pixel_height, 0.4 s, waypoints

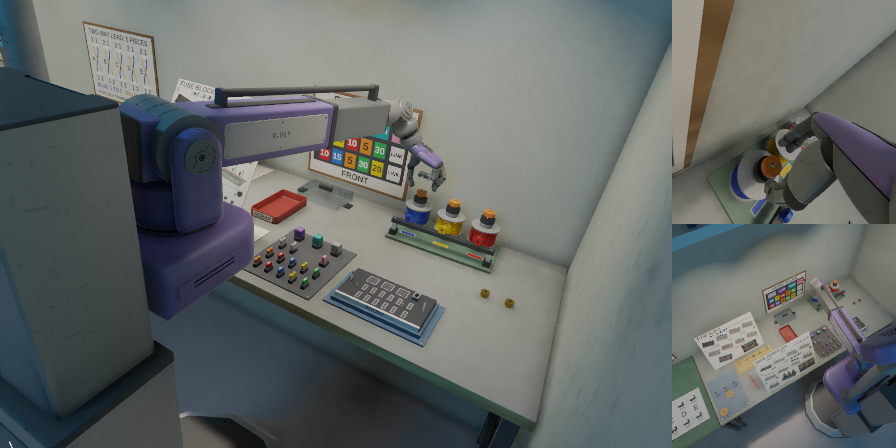R 308 503 1165, 0 100 0, 99 0 -15, 50, tips 15 15 122, 23 80 123, 6 80 123, -9 31 78, -18 32 71. Base. Camera 656, 5 49 87, 100 -10 0

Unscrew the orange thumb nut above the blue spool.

R421190131t500500500i500500500m500500500r500500500l501500500 B500500500
